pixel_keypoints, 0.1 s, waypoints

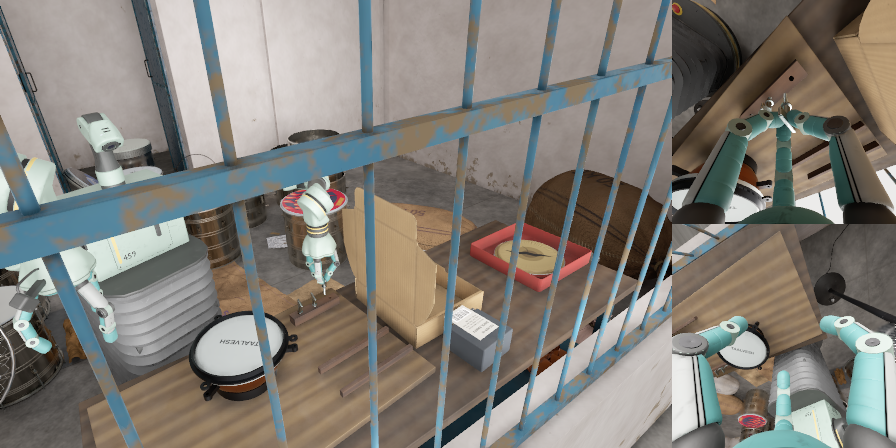R -392 159 644, 6 88 46, -93 -11 35, 91, tips 0 -54 146, 47 27 147, -47 26 147. L -40 156 1190, 6 89 46, 92 -23 32, 0, tips 0 12 145, 6 -4 145, -5 -3 145. Base. Camera 822, -6 -88 -46

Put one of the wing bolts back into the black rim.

R219555499273662500225642498t500500500i500500500m500500500 L476524475485577477473581476t500481488i477514481m523514481 B500501500
